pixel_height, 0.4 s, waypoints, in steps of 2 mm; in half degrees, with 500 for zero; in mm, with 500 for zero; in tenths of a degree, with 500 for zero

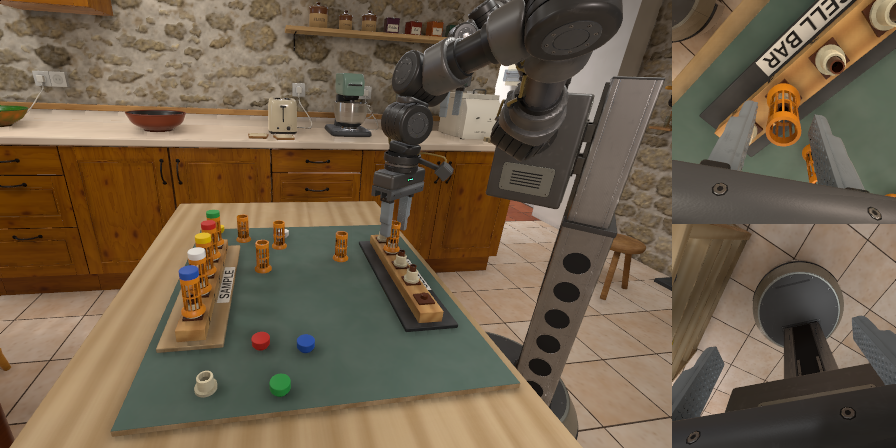R 361 78 1147, 0 100 0, 58 0 82, 110. L 133 276 664, 0 100 0, -71 0 -70, 45. Base. Camera 1222, 2 38 92, 100 -5 0

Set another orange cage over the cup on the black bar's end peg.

R449111572 L387211489 B500500500
